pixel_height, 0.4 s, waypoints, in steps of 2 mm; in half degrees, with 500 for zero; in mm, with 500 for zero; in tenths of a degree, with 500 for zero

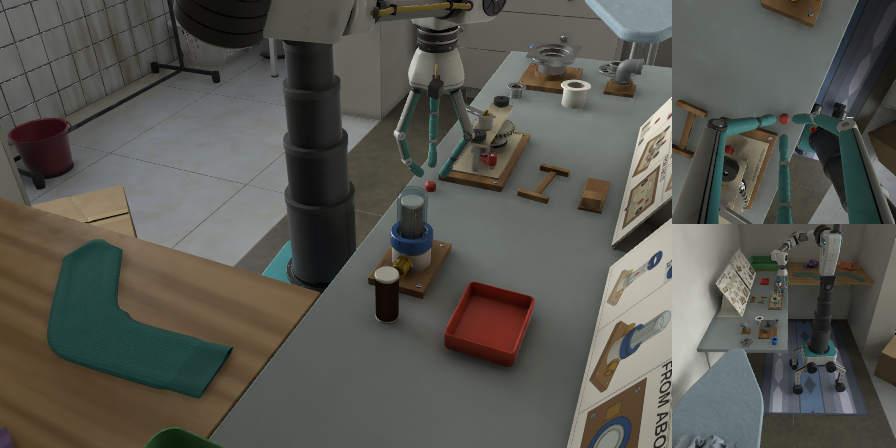R 134 513 914, 0 100 0, -79 0 62, 30, tips 0 -21 199, 18 11 199, -19 11 199. Base. Camera 1377, -3 56 83, 100 5 0

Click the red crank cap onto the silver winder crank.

R431174424500500500501t500499500i500500500m500500501 B500500500
